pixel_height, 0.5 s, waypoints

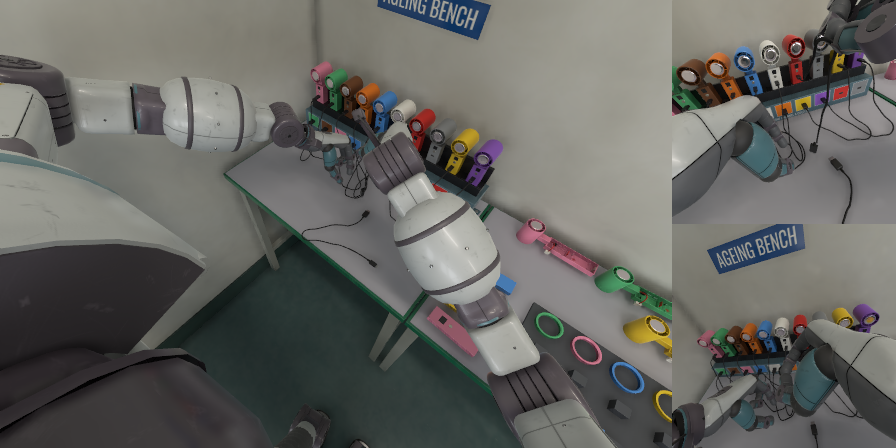R 83 493 575, -44 71 56, 78 -1 62, 0, tips 24 45 133, 28 61 134, 9 56 79. L 24 642 627, 28 94 -21, -64 2 -77, 11, tips 21 -36 154, 23 -80 155, 8 -54 93. Base. Camera 742, 0 82 57, 100 0 0

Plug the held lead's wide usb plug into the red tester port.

R368146249t502510496i502492494m500500500 L343173100t500500500i500500500m500500500 B500500500
